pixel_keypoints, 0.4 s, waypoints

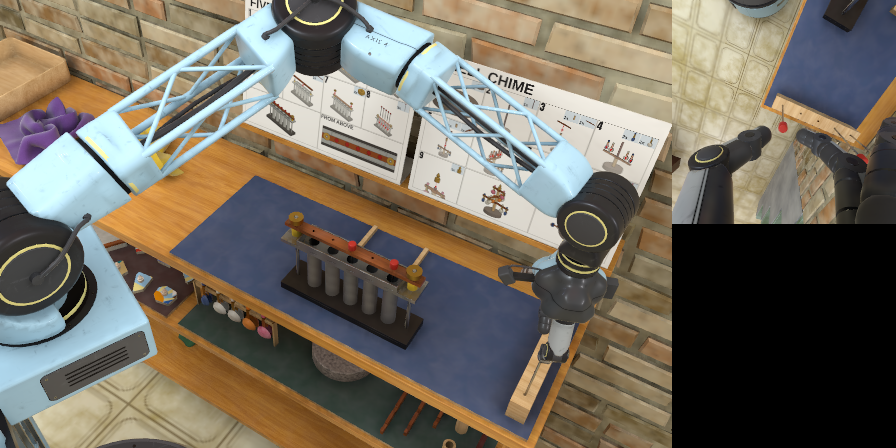R 337 181 1044, -2 71 70, 18 -69 70, 32, tips 0 -29 175, 30 123 158, 0 27 178, -30 125 156. Camera 1078, 1 -72 -70

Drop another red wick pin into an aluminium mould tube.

R727628522708712524706668524t500500500i500501499m500500500r500499501
